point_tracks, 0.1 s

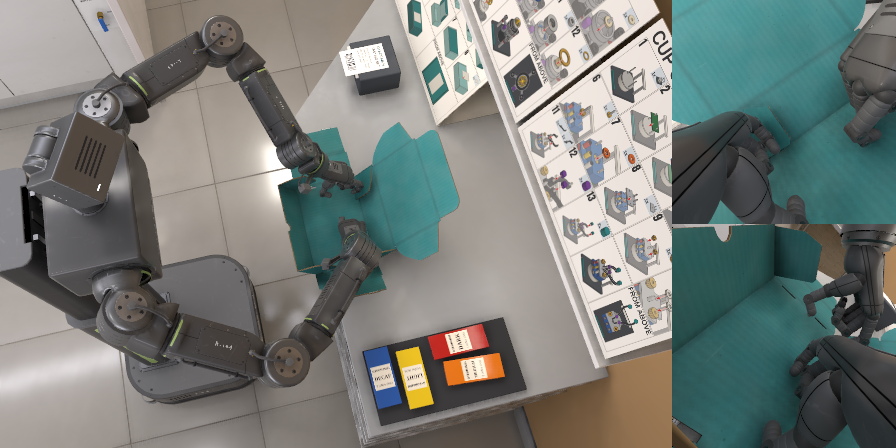R 27 46 1620, 3 39 92, -20 -90 38, 32, tips 12 9 91, 13 69 90, 5 37 62, -8 33 56, -18 33 50. L 14 -71 1645, 4 56 83, -99 14 -4, 31, tips 13 -9 91, 13 -68 91, 5 -37 63, -8 -34 56, -18 -33 50. Base. Camera 1534, -1 -35 -94
0: (345.4, 222.9, 1.509)
1: (348.3, 251.6, 1.610)
2: (343.9, 232.3, 1.630)
3: (0.012, 0.009, 0.091)
4: (0.013, 0.069, 0.090)
5: (0.005, 0.037, 0.062)
6: (-0.008, 0.033, 0.056)
7: (-0.018, 0.033, 0.050)
10: (338.9, 163.8, 1.546)
11: (330.6, 195.9, 1.644)
12: (350.8, 193.1, 1.646)
13: (0.013, -0.009, 0.091)
14: (0.013, -0.068, 0.091)
15: (0.005, -0.037, 0.063)
16: (-0.008, -0.034, 0.056)
17: (-0.018, -0.033, 0.050)
base: (0.000, 0.000, 0.000)

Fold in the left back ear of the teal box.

0: (346.0, 222.9, 1.510)
1: (349.0, 252.8, 1.609)
2: (344.1, 231.1, 1.632)
3: (0.012, 0.007, 0.090)
4: (0.012, 0.081, 0.095)
5: (0.005, 0.037, 0.063)
6: (-0.009, 0.034, 0.056)
10: (338.6, 163.3, 1.546)
11: (330.3, 195.4, 1.644)
12: (350.5, 192.6, 1.647)
17: (-0.018, -0.033, 0.051)
